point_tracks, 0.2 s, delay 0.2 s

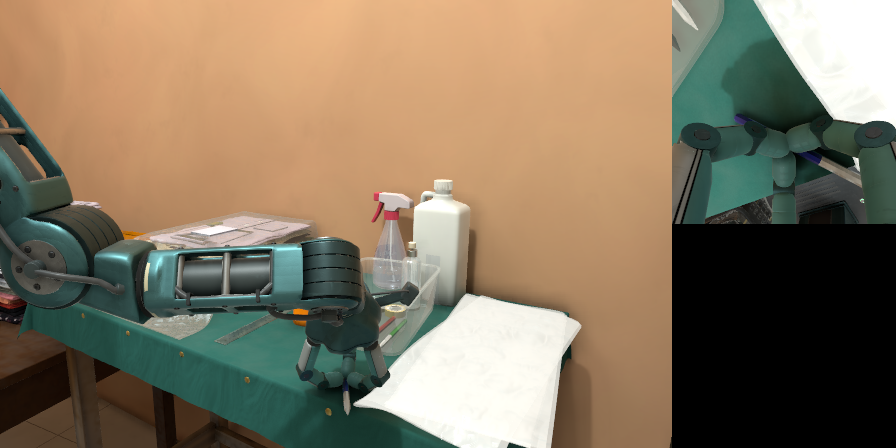R 16 212 668, 5 85 52, -16 52 -84, 3, tips 0 -4 135, 9 5 137, -12 7 137. Camera 351, 0 -98 -21
0: (342.4, 311.8, 0.606)
1: (347.6, 372.6, 0.678)
2: (345.3, 385.7, 0.659)
3: (0.000, -0.004, 0.135)
4: (0.009, 0.005, 0.137)
5: (-0.012, 0.007, 0.137)

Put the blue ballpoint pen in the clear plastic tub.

0: (342.6, 307.5, 0.605)
1: (347.6, 369.5, 0.676)
2: (345.6, 381.2, 0.658)
3: (0.000, 0.000, 0.133)
4: (0.001, 0.000, 0.131)
5: (-0.005, 0.003, 0.132)
